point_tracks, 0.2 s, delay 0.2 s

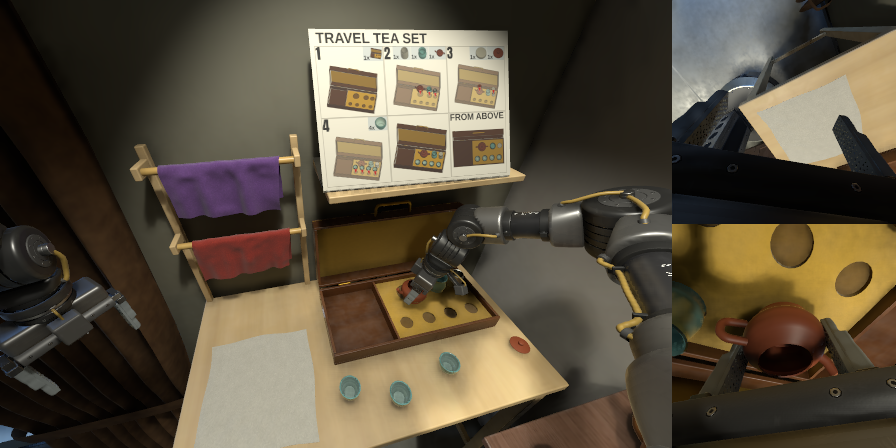R 237 204 759, -21 70 69, -61 46 -65, 74. L -405 214 421, -1 81 58, 45 -52 73, 110. Base. Head -14 35. Camera 679, 0 -81 -58
0: (431.9, 267.5, 0.676)
1: (419.1, 280.8, 0.789)
2: (406.6, 300.3, 0.728)
10: (47.0, 305.7, 0.351)
11: (134.4, 319.3, 0.468)
12: (44.2, 388.4, 0.374)
base: (0.000, 0.000, 0.000)
head: (-0.249, 0.619)

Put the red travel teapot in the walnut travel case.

0: (426.2, 263.6, 0.700)
1: (414.3, 277.5, 0.812)
2: (402.5, 295.4, 0.753)
10: (46.7, 305.9, 0.351)
11: (134.2, 319.4, 0.468)
12: (44.0, 388.7, 0.373)
